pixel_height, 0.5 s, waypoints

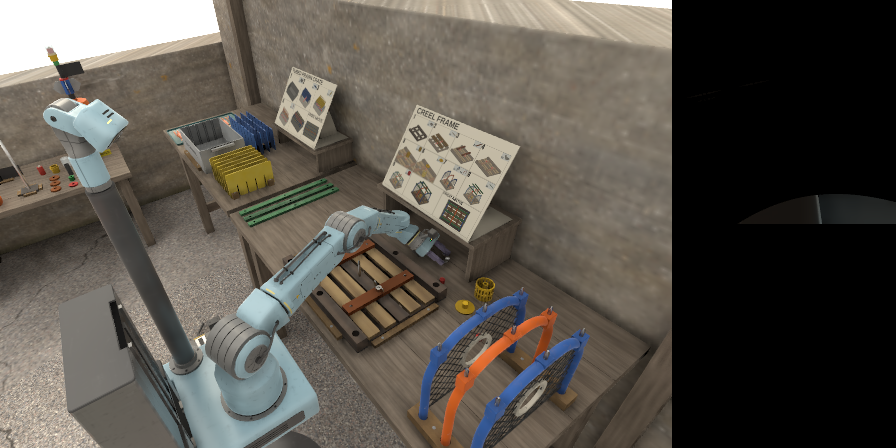R 283 936 1014, 72 50 -48, 56 0 83, 46. Base. Camera 950, -5 60 80, 100 8 0

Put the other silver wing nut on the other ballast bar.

R424252035500500500495 B500500500
